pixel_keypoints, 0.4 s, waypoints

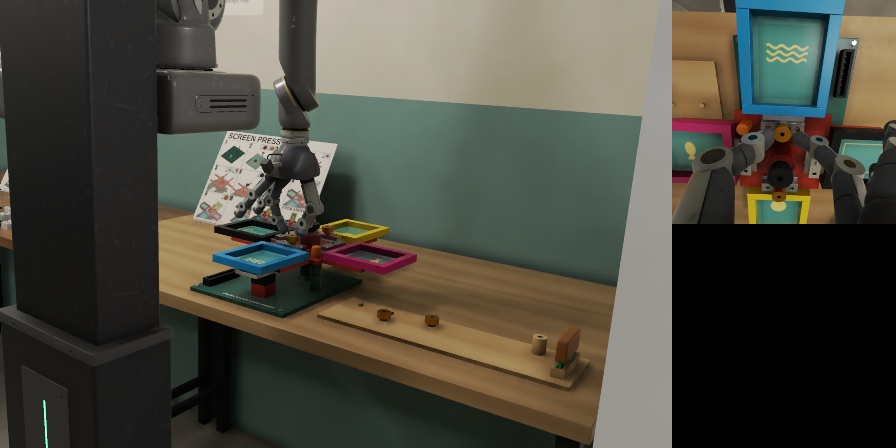R -94 4 1421, -5 97 22, -81 -17 56, 24, tips 0 -25 176, 30 125 157, 0 22 178, -30 124 157. Base. Camera 1267, 5 -97 -22

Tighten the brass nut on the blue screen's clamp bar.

R457419499466502513443502485t500500500i500501500m500500500r500500500 B500500500
